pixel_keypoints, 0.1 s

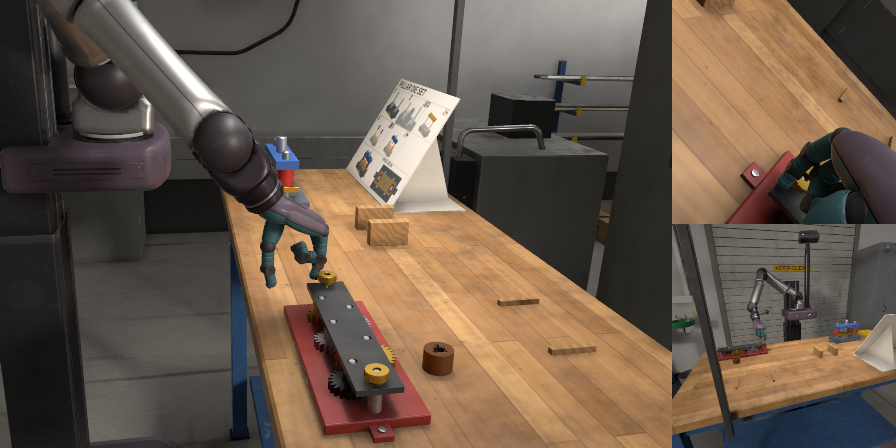R -59 75 978, -3 95 31, 88 -12 45, 37, tips 15 8 124, 17 78 125, 7 43 74, -10 40 66, -21 39 59. Base. Camera 447, 4 -95 -31

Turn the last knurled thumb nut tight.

R468459501448579499485570501t500499500i499509500m500500500r500500500l500500500 B500500500
